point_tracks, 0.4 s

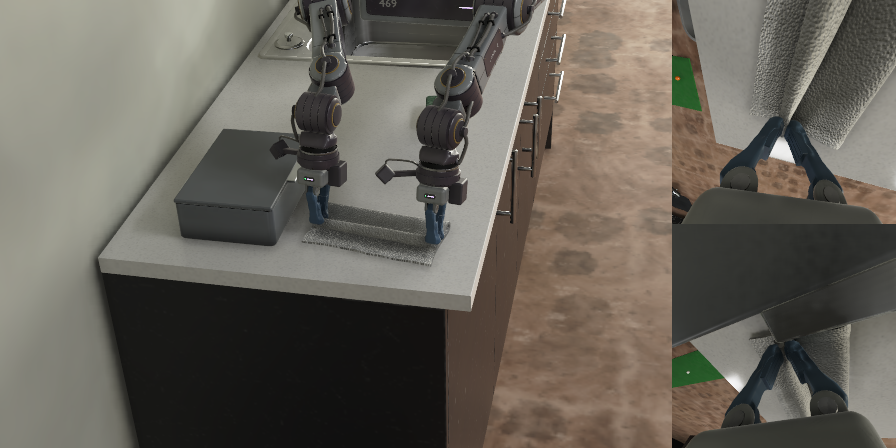R -29 -16 1866, 0 91 41, 39 -38 84, 3. L 158 16 1795, -2 93 37, 39 -34 86, 2. Base. Camera 1032, -6 -84 -54
0: (317.3, 145.7, 1.817)
1: (315.0, 216.0, 1.856)
2: (320.5, 211.0, 1.875)
10: (437.8, 162.1, 1.750)
11: (435.8, 230.7, 1.804)
12: (431.4, 235.5, 1.785)
base: (0.000, 0.000, 0.000)

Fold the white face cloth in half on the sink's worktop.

0: (317.3, 147.8, 1.818)
1: (315.3, 217.8, 1.858)
2: (320.1, 213.4, 1.875)
10: (437.9, 164.1, 1.751)
11: (435.6, 232.9, 1.805)
12: (431.7, 237.3, 1.787)
